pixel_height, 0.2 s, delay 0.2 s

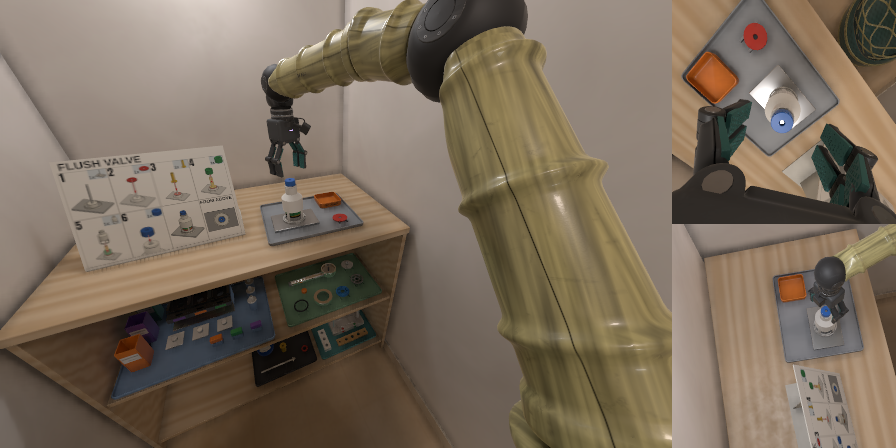R -153 242 703, 0 100 0, -60 0 -80, 89. Base. Camera 450, 0 54 84, 100 0 0

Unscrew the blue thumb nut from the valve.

R289177173500500500461
